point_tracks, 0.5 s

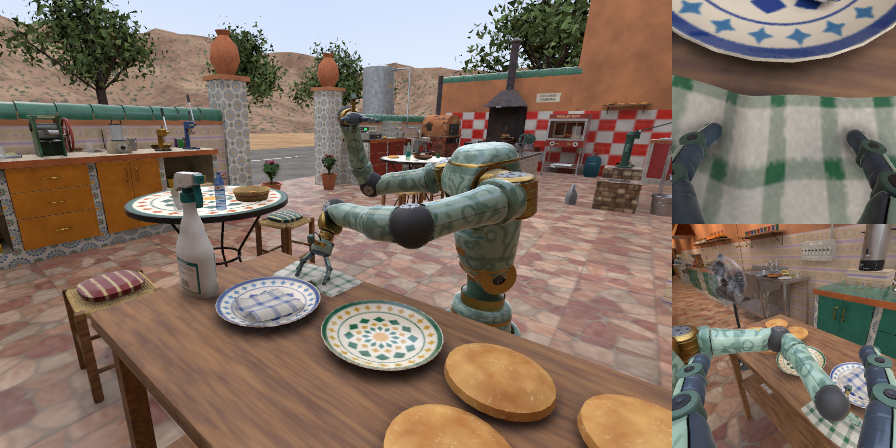R 64 -283 949, 16 35 -93, -99 2 -16, 83, tips 0 -50 96, 0 49 97. L -60 128 834, -34 92 -20, -81 -17 56, 72, tips 0 42 96, 0 -40 96. Camera 1167, 0 -96 -28
0: (349.9, 116.6, 1.060)
1: (376.9, 119.8, 0.957)
2: (339.9, 118.9, 0.941)
3: (0.000, -0.050, 0.096)
4: (0.000, 0.049, 0.097)
10: (327.2, 230.3, 0.858)
11: (295.9, 271.7, 0.860)
12: (325.3, 281.7, 0.808)
13: (0.000, 0.042, 0.096)
14: (0.000, -0.040, 0.096)

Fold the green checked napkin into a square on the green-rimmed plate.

0: (349.8, 116.6, 1.060)
1: (376.8, 119.8, 0.957)
2: (339.8, 119.0, 0.941)
10: (327.1, 231.0, 0.858)
11: (298.8, 273.6, 0.854)
12: (321.9, 281.4, 0.813)
13: (0.000, 0.037, 0.097)
14: (0.000, -0.033, 0.097)
